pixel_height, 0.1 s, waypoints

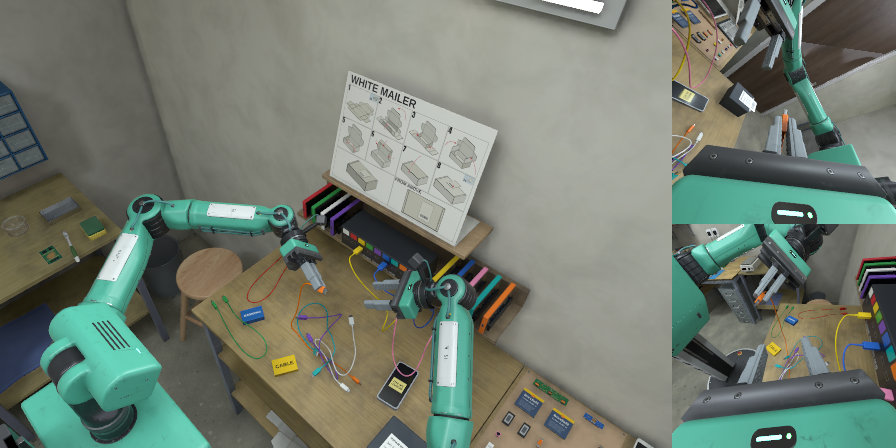R 86 903 698, -81 47 35, 40 0 92, 51. L -51 893 722, 46 23 -86, -50 -73 -46, 8. Base. Camera 1256, -1 69 72, 100 1 0

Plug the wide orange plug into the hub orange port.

R373294353500500500500 L317284363500500501492 B500500500
